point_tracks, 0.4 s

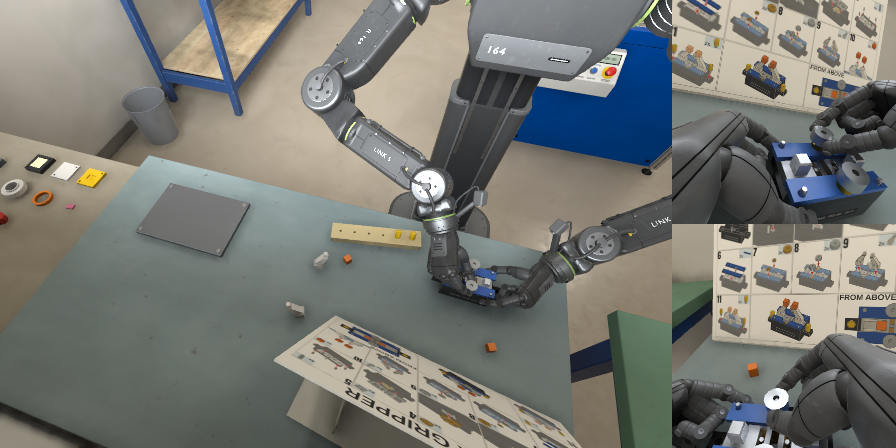R 255 114 656, 65 66 38, -47 74 -47, 5, tips 10 28 103, 13 55 106, 6 37 54, -8 34 49, -18 34 44. L 300 125 686, -80 7 60, 31 -80 51, 35, tips 13 -6 104, 13 -72 105, 5 -37 52, -8 -36 47, -18 -36 43. Base. Camera 677, -1 -54 -84
0: (435.1, 243.1, 0.610)
1: (470.9, 277.6, 0.662)
2: (467.0, 288.6, 0.650)
3: (0.010, 0.028, 0.103)
4: (0.013, 0.055, 0.106)
5: (0.006, 0.037, 0.054)
6: (-0.008, 0.034, 0.049)
7: (-0.018, 0.034, 0.044)
10: (556.7, 288.1, 0.615)
11: (486.6, 273.5, 0.700)
12: (484.2, 298.4, 0.672)
13: (0.013, -0.006, 0.104)
14: (0.013, -0.072, 0.105)
15: (0.005, -0.037, 0.052)
16: (-0.008, -0.036, 0.047)
17: (-0.018, -0.036, 0.043)
base: (0.000, 0.000, 0.000)

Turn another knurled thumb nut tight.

0: (439.2, 235.0, 0.620)
1: (470.9, 279.3, 0.661)
2: (465.6, 286.7, 0.653)
3: (0.018, 0.047, 0.096)
4: (0.018, 0.029, 0.095)
5: (0.006, 0.038, 0.053)
6: (-0.008, 0.034, 0.048)
7: (-0.018, 0.035, 0.042)
10: (556.6, 288.1, 0.615)
11: (486.1, 277.0, 0.696)
12: (484.4, 295.0, 0.676)
13: (0.014, -0.022, 0.103)
14: (0.014, -0.057, 0.104)
17: (-0.018, -0.035, 0.043)
